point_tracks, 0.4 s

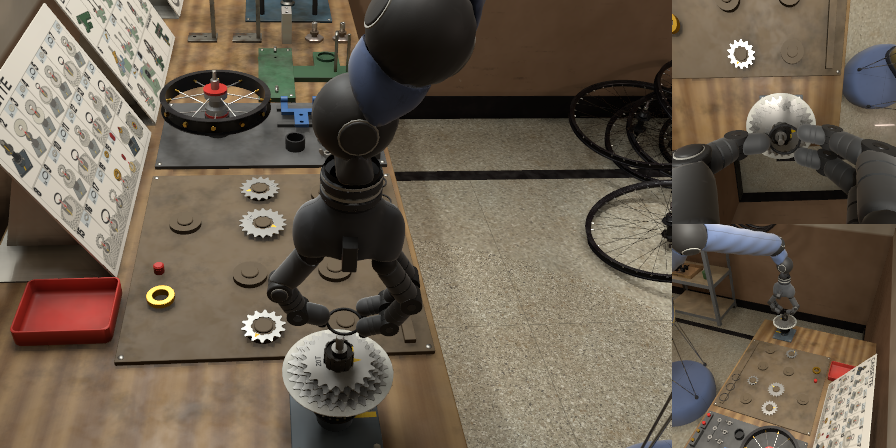R 9 110 786, -3 78 63, 100 2 2, 29, tips 0 -27 158, 15 24 160, -15 23 160. Base. Camera 728, 4 -78 -62
0: (347.3, 239.3, 0.710)
1: (321.0, 320.6, 0.785)
2: (364.4, 321.4, 0.786)
3: (0.000, -0.027, 0.158)
4: (0.015, 0.024, 0.160)
5: (-0.015, 0.023, 0.160)
base: (0.000, 0.000, 0.000)

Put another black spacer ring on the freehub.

0: (342.3, 264.3, 0.717)
1: (323.0, 343.2, 0.792)
2: (352.8, 343.9, 0.793)
3: (0.000, -0.025, 0.157)
4: (0.015, 0.022, 0.159)
5: (-0.015, 0.021, 0.159)
